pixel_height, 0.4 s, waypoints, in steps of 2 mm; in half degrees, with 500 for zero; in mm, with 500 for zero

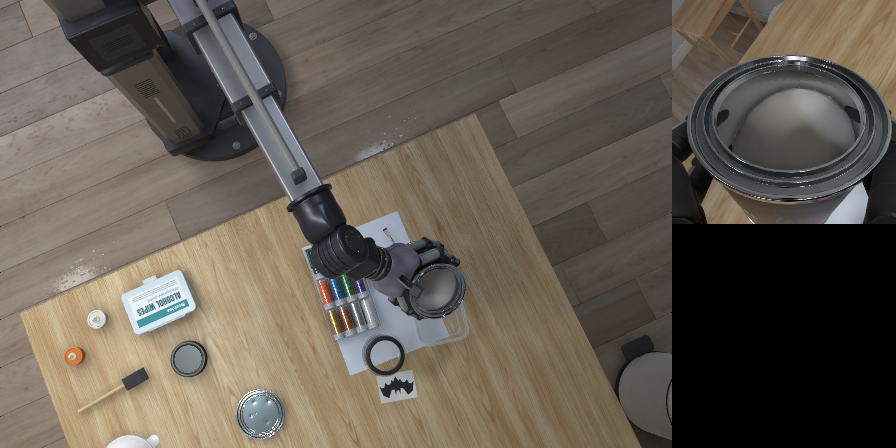R 166 1264 80, 70 70 -15, -47 29 -84, 94, tips 18 -52 147, 18 58 148, -18 60 147, -18 -54 147. Camera 2164, -1 99 15, 100 1 0

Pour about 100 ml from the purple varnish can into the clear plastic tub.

R430280439522499513485t500527498i500461499m500453497r500546493
